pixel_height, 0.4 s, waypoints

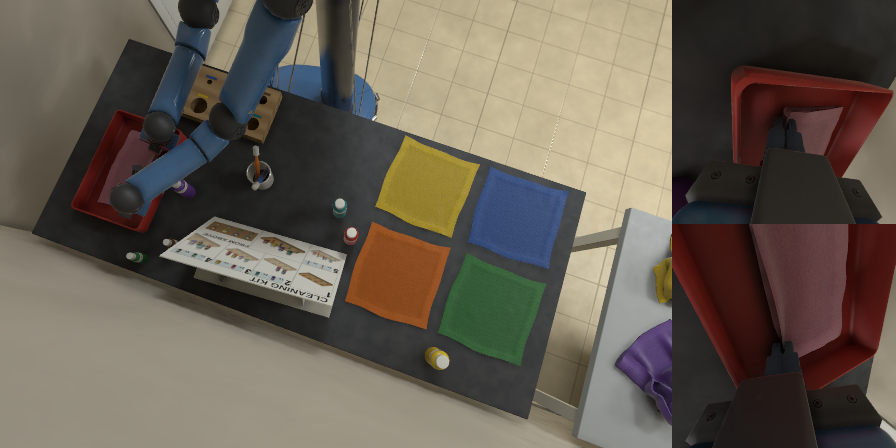R -546 1161 455, -40 91 14, -86 -42 30, 4. L -612 1160 266, -40 91 14, -85 -42 31, 6. Base. Camera 1188, 0 98 18, 100 0 0

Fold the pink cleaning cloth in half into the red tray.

R159144028501500500515 L133204027500500500507 B500500500
